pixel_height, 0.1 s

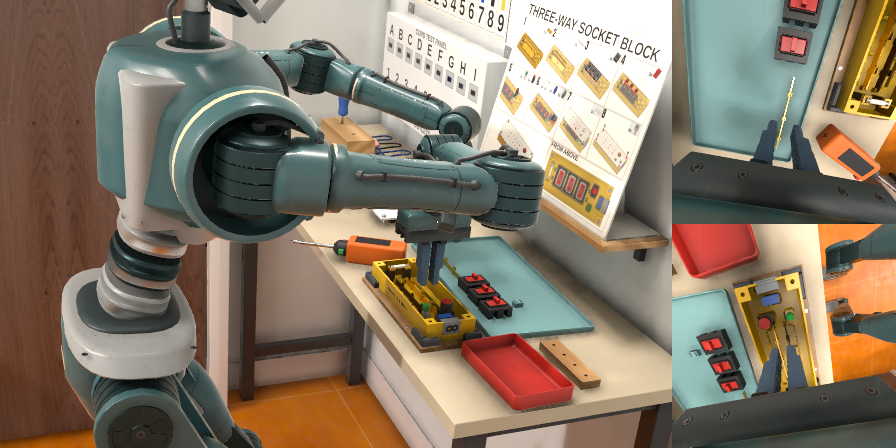R 188 656 1353, 0 100 0, -95 0 -33, 10. L 244 668 1554, 1 100 0, -96 0 -27, 20. Base. Camera 732, 2 39 92, 100 -6 0

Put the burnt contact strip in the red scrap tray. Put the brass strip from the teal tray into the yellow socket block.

R423285060500500500501 L446243046 B500500500
